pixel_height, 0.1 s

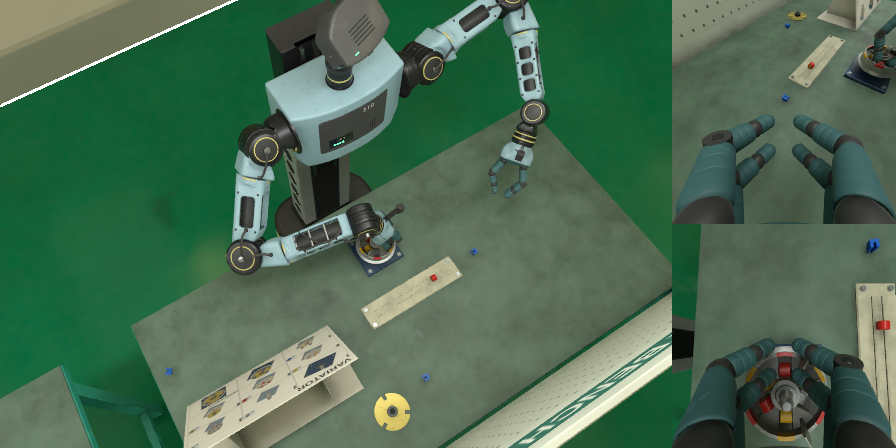R 120 1382 566, 35 91 23, 53 1 -85, 17, tips 19 -17 131, 19 16 131, -19 16 131, -19 -16 131. L 434 1326 667, -30 65 -70, -92 0 40, 18, tips 18 17 131, 19 -17 131, -19 -17 131, -19 17 131. Base. Camera 1463, -2 92 39, 100 2 0

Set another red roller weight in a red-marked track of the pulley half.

R387228105500500500501t500500500i500500500m500500500r500499500 L495197132500489499502t500501500i500499500m500500500r500501500 B500500500
